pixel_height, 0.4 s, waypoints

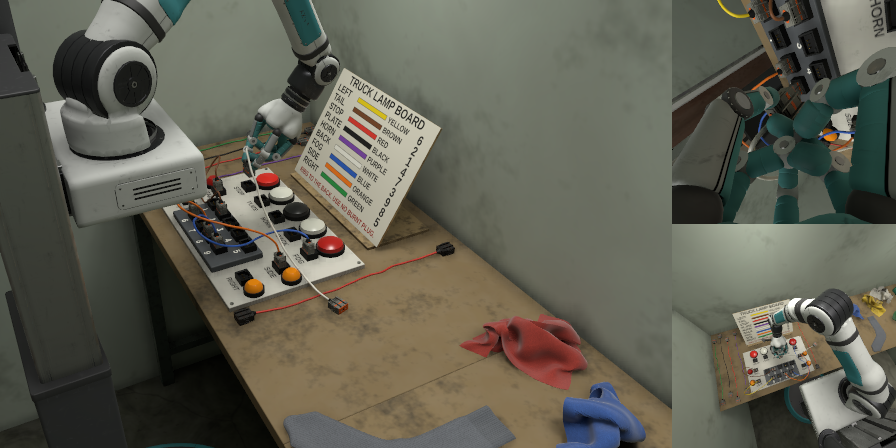R -176 701 1353, -57 79 -23, 57 18 -80, 15, tips 0 -21 151, 25 -10 108, -4 -6 133, -5 17 144, 20 6 93. Base. Camera 894, 0 54 84, 100 -1 0

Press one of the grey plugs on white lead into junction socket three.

R233192115498509494486t500520489m500500499r504479489l499500501 B500500500
